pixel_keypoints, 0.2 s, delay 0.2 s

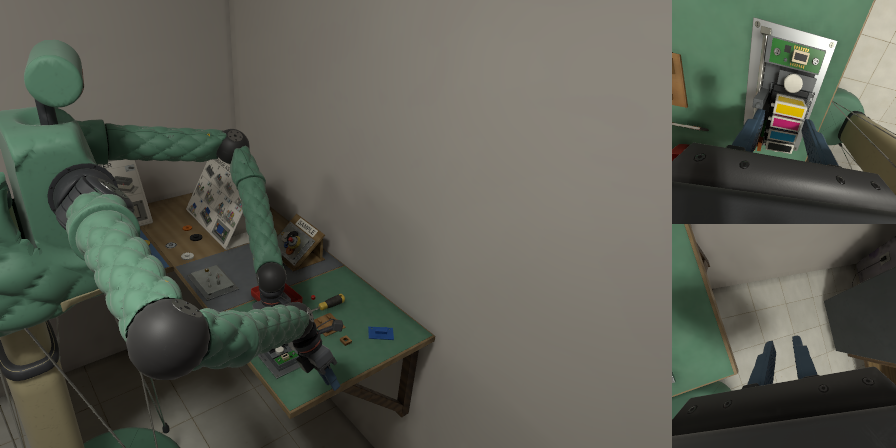R -12 403 1324, 41 83 38, 52 13 -84, 25. L -199 337 1627, -4 87 49, -81 26 -53, 53. Base. Camera 1177, 4 -87 -49

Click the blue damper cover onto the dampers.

R474682500491730497498738502 L448587496448644492465625495 B500500500
